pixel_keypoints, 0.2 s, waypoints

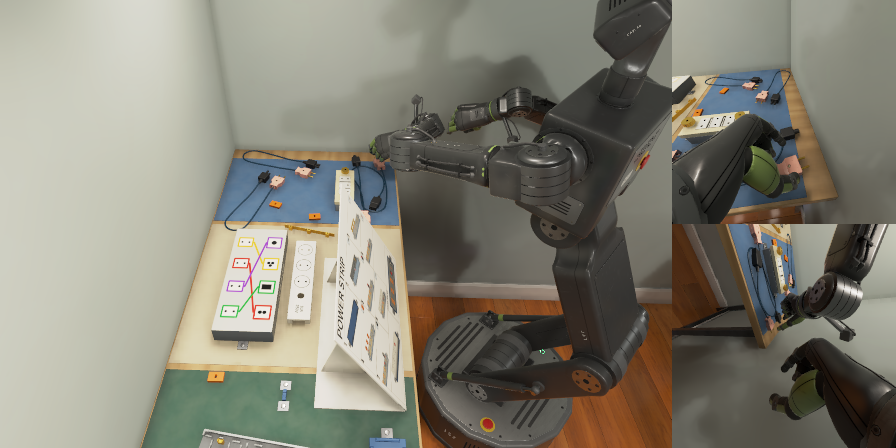R 384 -292 1479, -9 10 99, -99 8 -10, 23, tips 15 21 124, 15 73 125, 6 44 74, -10 40 66, -21 39 60. L 151 -240 1541, -9 23 97, 99 -10 12, 29, tips 15 -16 124, 15 -77 125, 7 -43 74, -10 -41 66, -22 -39 60. Base. Camera 1768, 1 -72 -70

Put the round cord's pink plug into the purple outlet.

R635342500t500500500i500500500m500500500r500500500l500500500 L551375510553394510536397509t500500500i500500500m500500500r500500500l500500500 B500500500
